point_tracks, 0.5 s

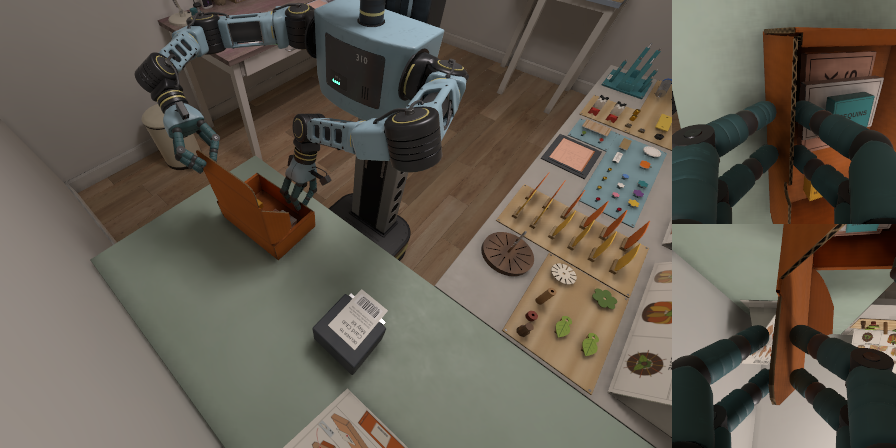R -296 -142 721, 48 88 7, 77 -45 46, 13, tips 19 -18 131, 19 12 131, -19 12 131, -19 -13 131. L -112 -66 902, -22 77 60, -60 38 -70, 10, tips 19 13 131, 19 -13 131, -19 -12 132, -19 11 131. Base. Camera 752, 0 -59 -81
0: (178.8, 113.7, 0.713)
1: (198.4, 163.5, 0.713)
2: (212.3, 158.3, 0.728)
3: (0.019, -0.018, 0.131)
4: (0.019, 0.012, 0.131)
5: (-0.019, 0.012, 0.131)
6: (-0.019, -0.013, 0.131)
10: (302.6, 163.0, 0.829)
11: (292.2, 201.6, 0.891)
12: (299.4, 198.2, 0.912)
13: (0.019, 0.013, 0.131)
14: (0.019, -0.013, 0.131)
15: (-0.019, -0.012, 0.132)
16: (-0.019, 0.011, 0.131)
base: (0.000, 0.000, 0.000)

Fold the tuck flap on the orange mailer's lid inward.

0: (179.4, 113.3, 0.713)
1: (200.9, 162.4, 0.715)
2: (210.7, 158.8, 0.726)
3: (0.019, -0.015, 0.130)
4: (0.019, 0.003, 0.130)
5: (-0.019, 0.003, 0.130)
6: (-0.019, -0.005, 0.130)
10: (302.6, 162.6, 0.829)
11: (293.4, 200.7, 0.895)
12: (298.2, 198.4, 0.909)
13: (0.019, 0.007, 0.131)
14: (0.019, -0.008, 0.131)
15: (-0.019, -0.006, 0.131)
16: (-0.019, 0.006, 0.131)
